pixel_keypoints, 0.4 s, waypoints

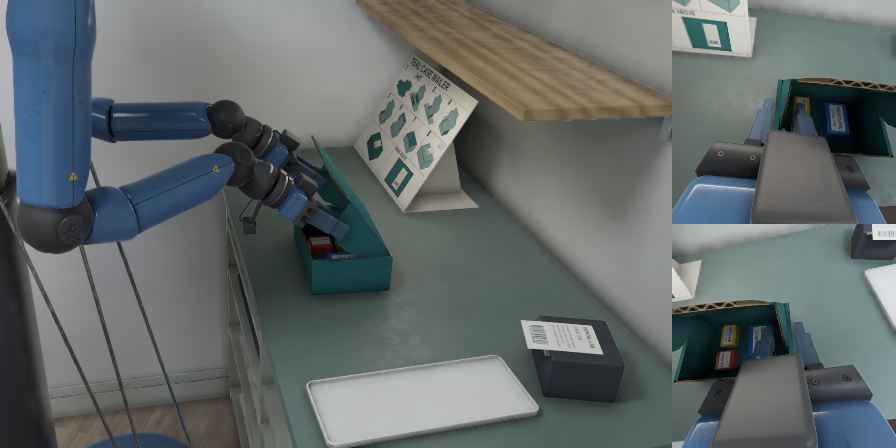R 2 3 1306, 78 46 43, 24 42 -88, 32. L -38 -95 1493, 78 48 39, 13 48 -87, 32. Base. Camera 735, 5 -89 -45

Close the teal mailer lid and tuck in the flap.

R431436483480479487490491486 L417384509468430509467425491 B500500500
